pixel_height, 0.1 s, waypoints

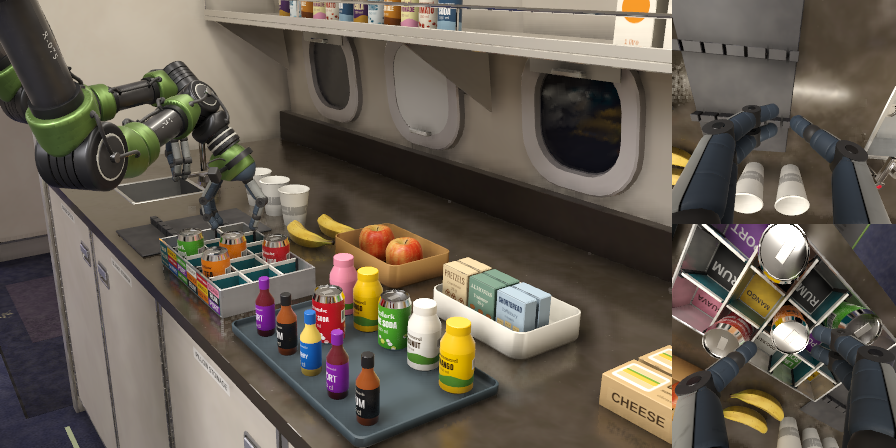R -204 458 1356, -1 100 0, -97 -1 22, 58, tips 0 -38 145, 12 38 147, -12 37 146. L -389 452 1713, 0 100 0, -52 0 85, 12, tips 0 15 145, 12 -14 147, -12 -14 146. Base. Camera 579, 0 32 95, 100 1 0

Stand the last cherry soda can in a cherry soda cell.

R253218149501500500499t500500501i500500500m500500500 L177172127499500499501t500500500i500500500m500501500 B500500500
